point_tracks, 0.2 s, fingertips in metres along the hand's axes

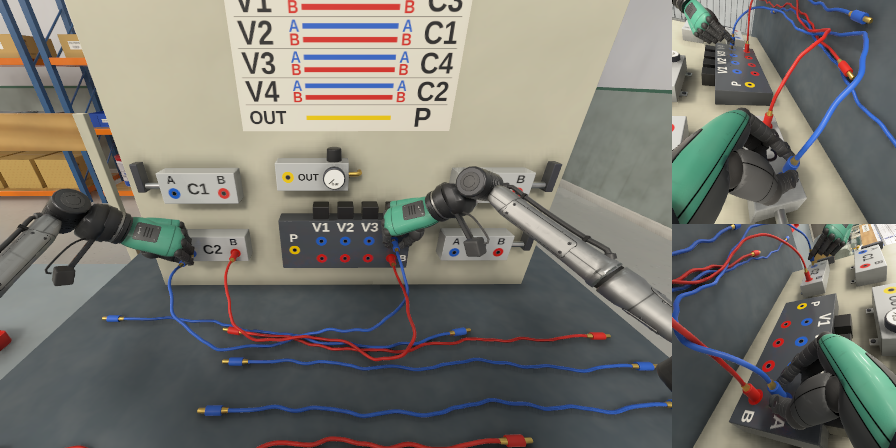R 131 45 623, 1 50 86, -100 -2 2, 2, tips 15 34 124, 16 57 126, 6 45 63, -10 43 55, -22 42 50. L -338 79 633, 2 43 90, -100 -2 3, 2, tips 15 -35 124, 20 -58 127, 7 -45 63, -11 -43 55, -22 -42 51. Base. Head 0 22. Camera 501, 0 -89 -46
0: (405.7, 214.8, 0.519)
1: (399.6, 243.7, 0.623)
2: (389.4, 243.5, 0.623)
3 thumb: (0.015, 0.034, 0.124)
4 index: (0.016, 0.057, 0.126)
5 middle: (0.006, 0.045, 0.063)
6 ring: (-0.010, 0.043, 0.055)
7 little: (-0.022, 0.042, 0.050)
10: (150.9, 237.8, 0.525)
11: (178.7, 258.2, 0.634)
12: (188.2, 258.5, 0.633)
13 thumb: (0.015, -0.035, 0.124)
14 index: (0.020, -0.058, 0.127)
15 middle: (0.007, -0.045, 0.063)
16 ring: (-0.011, -0.043, 0.055)
17 little: (-0.022, -0.042, 0.051)
base: (0.000, 0.000, 0.000)
head: (0.002, 0.383)

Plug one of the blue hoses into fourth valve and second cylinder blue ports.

0: (405.7, 214.7, 0.520)
1: (399.1, 243.6, 0.624)
2: (389.9, 243.4, 0.624)
3 thumb: (0.020, 0.065, 0.110)
4 index: (0.022, 0.028, 0.111)
10: (151.0, 237.8, 0.525)
11: (179.1, 258.3, 0.634)
12: (187.9, 258.5, 0.633)
13 thumb: (0.020, -0.053, 0.118)
14 index: (0.019, -0.036, 0.118)
16 ring: (-0.010, -0.044, 0.055)
